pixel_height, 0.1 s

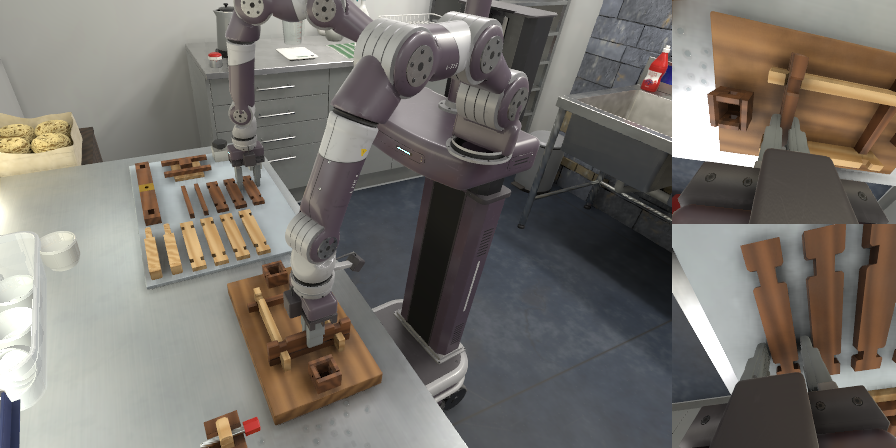R -239 651 1111, 0 100 0, -91 0 -42, 42. L -19 605 502, 0 100 1, -42 -1 91, 11. Base. Camera 673, 2 58 81, 100 -4 0

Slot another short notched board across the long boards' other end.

R248183020500500500500 L311335066500500500489 B500500500
